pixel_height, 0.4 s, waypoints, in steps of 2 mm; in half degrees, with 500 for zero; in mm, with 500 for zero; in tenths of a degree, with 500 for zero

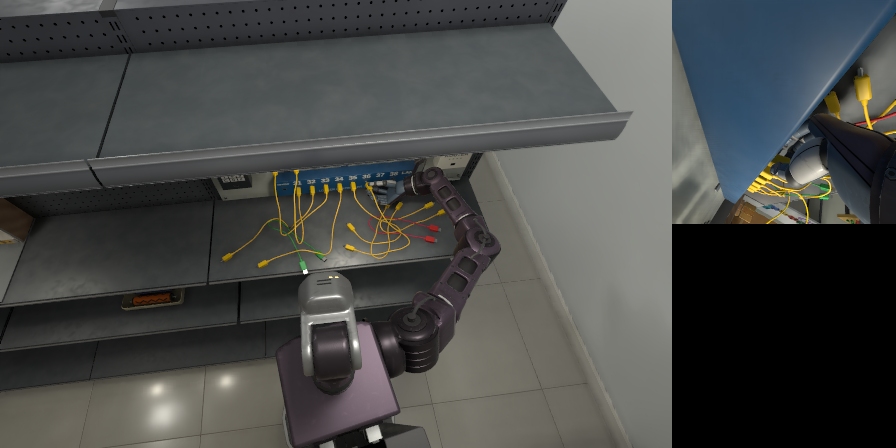R 106 868 641, -98 -11 16, -12 99 -5, 8, tips 12 30 104, 22 49 105, 2 51 106, -10 41 101, -23 45 92. Base. Camera 2001, -1 87 50, 100 1 0

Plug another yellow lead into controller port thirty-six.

R368183568500500500492t506535480i495479491m502487494r500497499l500500500 B500500500
